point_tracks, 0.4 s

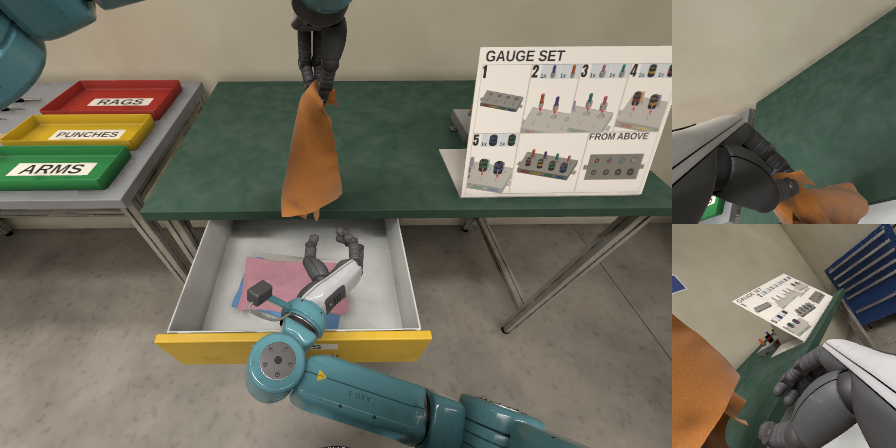R -14 25 501, -21 -63 75, 98 -16 14, 30, tips 15 24 124, 21 69 125, 4 69 125. L -19 -185 406, 0 66 75, 38 69 -61, 0, tips 15 -45 123, 17 -58 126, 4 -53 124. Base. Head 0 49. Camera 1310, 0 -66 -75
0: (342.7, 293.6, 0.412)
1: (312.9, 239.9, 0.498)
2: (341.1, 235.2, 0.505)
3: (0.015, 0.024, 0.124)
4: (0.021, 0.069, 0.125)
5: (0.004, 0.069, 0.125)
10: (317.5, -18.0, 0.316)
11: (324.0, 94.6, 0.400)
12: (319.1, 88.7, 0.412)
13: (0.015, -0.045, 0.123)
14: (0.017, -0.058, 0.126)
15: (0.004, -0.053, 0.124)
base: (0.000, 0.000, 0.000)
head: (0.000, 0.850)

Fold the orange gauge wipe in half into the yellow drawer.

0: (327.2, 272.4, 0.425)
1: (303.3, 223.1, 0.513)
2: (331.1, 219.6, 0.519)
5: (0.004, 0.070, 0.125)
10: (317.8, -17.9, 0.316)
11: (324.3, 94.8, 0.400)
12: (319.4, 88.9, 0.412)
13: (0.019, -0.068, 0.111)
14: (0.020, -0.037, 0.118)
15: (0.005, -0.047, 0.120)
